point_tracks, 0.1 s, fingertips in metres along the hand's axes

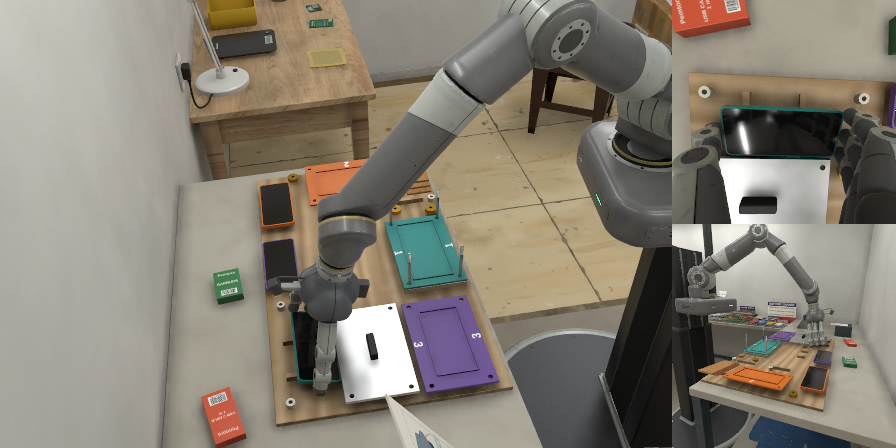R -37 205 1197, -19 75 63, -13 -66 74, 152, tips 0 -93 175, 30 86 178, 0 86 178, -30 86 178. Base. Camera 966, -7 -76 -65
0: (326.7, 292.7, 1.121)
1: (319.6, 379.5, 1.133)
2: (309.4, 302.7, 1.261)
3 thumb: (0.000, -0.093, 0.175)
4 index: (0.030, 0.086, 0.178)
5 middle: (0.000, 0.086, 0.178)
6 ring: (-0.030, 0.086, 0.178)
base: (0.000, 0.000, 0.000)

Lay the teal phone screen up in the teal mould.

0: (326.0, 284.9, 1.110)
1: (318.4, 369.7, 1.126)
2: (308.9, 298.2, 1.245)
3 thumb: (0.000, -0.079, 0.180)
4 index: (0.030, 0.079, 0.180)
5 middle: (0.000, 0.078, 0.180)
6 ring: (-0.030, 0.079, 0.181)
